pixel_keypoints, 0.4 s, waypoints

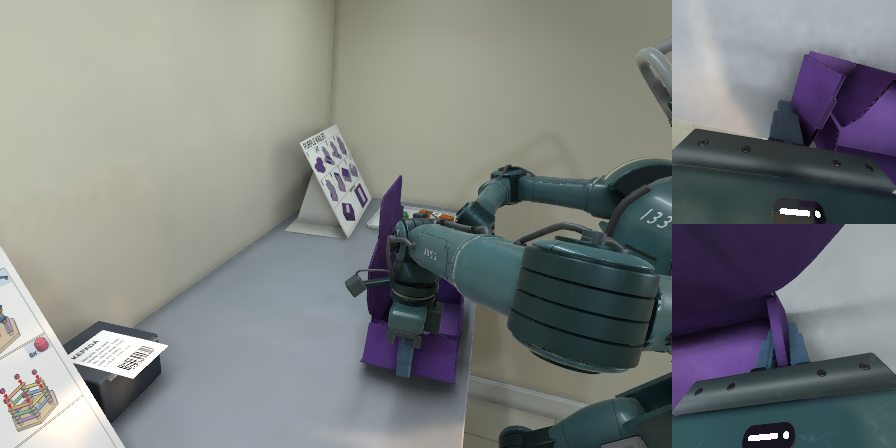R 159 139 973, -57 71 42, 29 -31 91, 14. L 105 220 682, -5 95 32, 30 -29 91, 0. Base. Camera 480, 5 -94 -35

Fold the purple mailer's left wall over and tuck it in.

R606547505568606506570596505 L579572527572668528570678529 B500500500
